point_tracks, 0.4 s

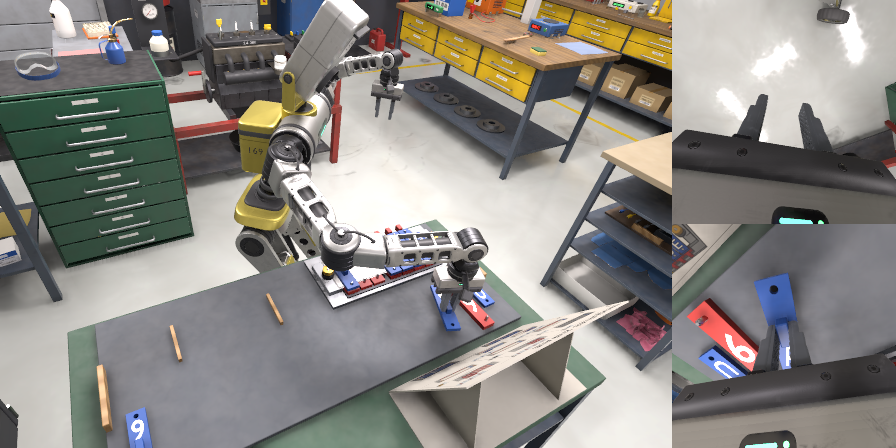R 284 207 1057, -7 77 64, -99 2 -13, 13. L 182 -418 1599, -7 77 63, -96 -22 16, 40. Base. Camera 860, 7 -77 -63
0: (459.4, 271.7, 0.981)
1: (453.3, 304.3, 1.059)
2: (440.8, 304.9, 1.055)
10: (387.3, 83.0, 1.523)
11: (374.9, 112.4, 1.604)
12: (390.4, 115.2, 1.594)
base: (0.000, 0.000, 0.000)

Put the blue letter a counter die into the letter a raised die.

0: (439.4, 242.0, 0.973)
1: (432.2, 277.0, 1.051)
2: (424.6, 277.7, 1.047)
10: (387.2, 82.9, 1.523)
11: (374.8, 112.4, 1.604)
12: (390.3, 115.2, 1.594)
